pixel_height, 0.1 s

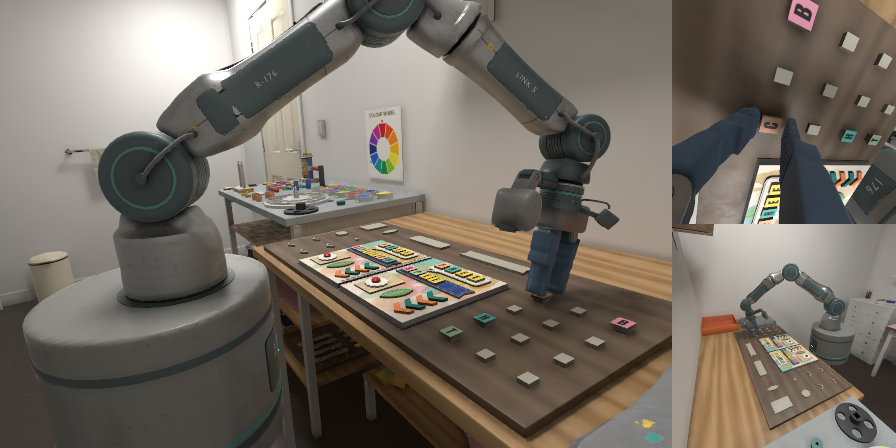R 322 275 600, -25 96 -13, -84 -28 -46, 31. Camera 319, -2 23 97, 100 7 0

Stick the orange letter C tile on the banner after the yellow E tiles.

R538291034500500500500
